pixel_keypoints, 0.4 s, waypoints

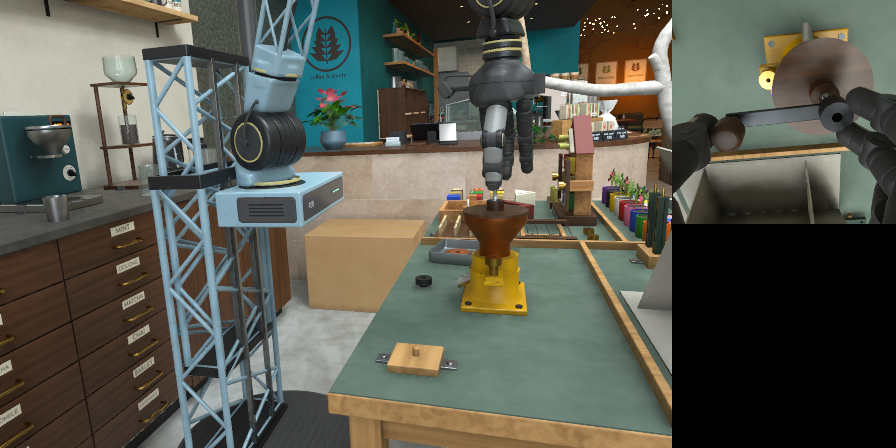R 274 -88 831, 6 98 21, 45 -21 87, 95, tips 0 -64 176, 30 57 178, 0 54 178, -30 102 174. Camera 349, -6 -98 -21

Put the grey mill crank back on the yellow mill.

R664319502657435511668424494t500514500i500488500m500490500r500506496
